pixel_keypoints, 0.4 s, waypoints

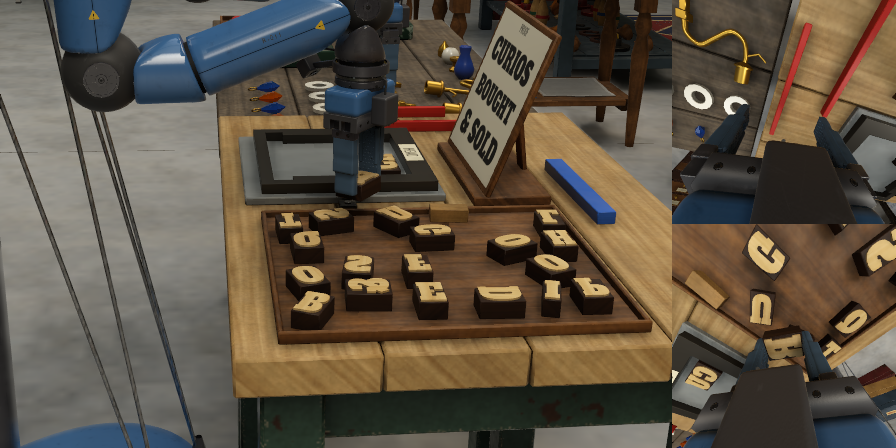R 28 -58 1422, -2 93 36, -52 29 -80, 49. L 74 -262 1931, -2 93 36, 24 36 -90, 94. Base. Camera 536, 2 -93 -36

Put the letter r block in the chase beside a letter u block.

R533261576547385566512394584 L544168500 B500500500
